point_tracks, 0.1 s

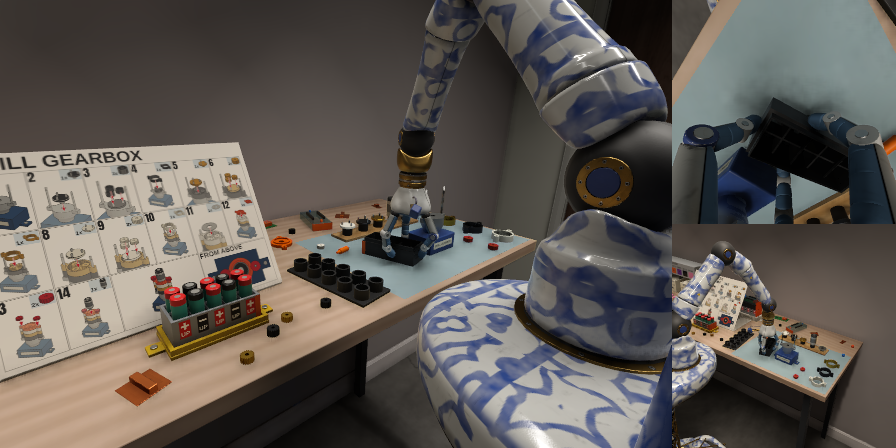R 164 58 824, -2 95 30, -82 -19 55, 60, tips 0 -36 145, 34 20 146, -34 19 146. Base. Camera 332, 2 -95 -30
0: (409.9, 197.8, 0.788)
1: (421.7, 252.1, 0.802)
2: (390.0, 244.2, 0.846)
3: (0.000, -0.036, 0.145)
4: (0.034, 0.020, 0.146)
5: (-0.034, 0.019, 0.146)
base: (0.000, 0.000, 0.000)

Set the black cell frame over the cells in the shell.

0: (410.3, 190.6, 0.781)
1: (419.1, 244.8, 0.800)
2: (393.0, 238.5, 0.836)
3: (0.000, 0.000, 0.127)
4: (-0.013, -0.007, 0.114)
5: (0.012, -0.007, 0.115)
